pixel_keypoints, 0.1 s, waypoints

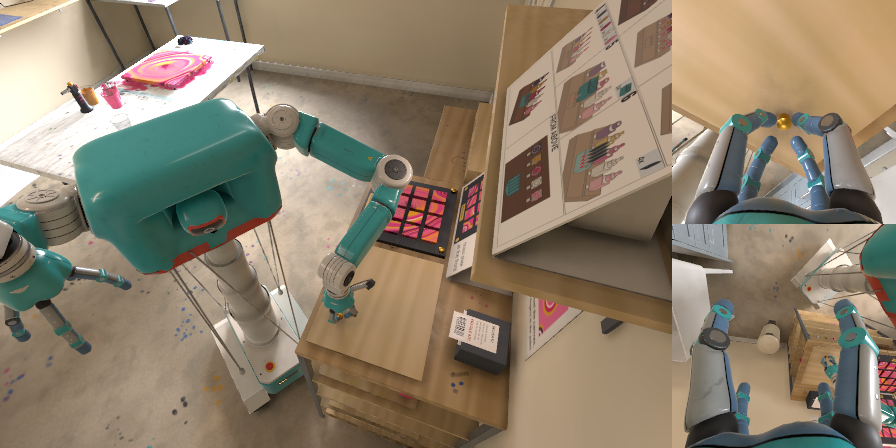R -401 130 524, 5 64 77, 83 -46 33, 126, tips 0 -73 123, 72 0 123, 0 72 123, -72 0 123. L 11 246 954, 4 64 77, 88 34 -33, 27, tips 0 20 123, 20 0 123, 0 -20 123, -20 0 123. Base. Camera 1781, -4 -64 -76

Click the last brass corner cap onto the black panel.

R182561501188664499289588501 L501600506509635507498627504i499500500m500500500r501500500 B500500500
